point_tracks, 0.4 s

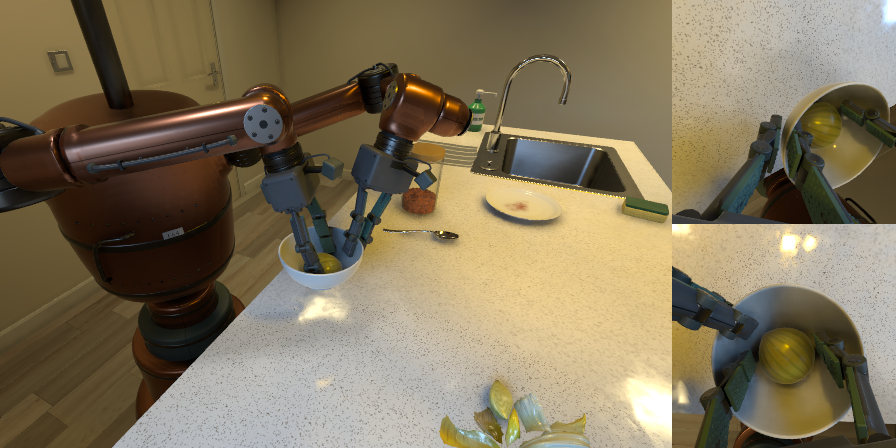R -24 60 635, 30 84 45, -18 51 -84, 77. L 36 39 659, -32 88 34, -82 -7 -57, 10. Camera 496, 0 -85 -52
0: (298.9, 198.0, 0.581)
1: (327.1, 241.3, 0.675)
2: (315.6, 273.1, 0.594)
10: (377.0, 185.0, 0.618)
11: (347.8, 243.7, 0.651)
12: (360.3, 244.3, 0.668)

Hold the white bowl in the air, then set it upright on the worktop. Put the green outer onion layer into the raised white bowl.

0: (277.4, 169.7, 0.543)
1: (310.6, 219.8, 0.638)
2: (295.8, 250.6, 0.557)
10: (375.9, 202.4, 0.637)
11: (349.5, 258.7, 0.672)
12: (357.7, 258.9, 0.684)
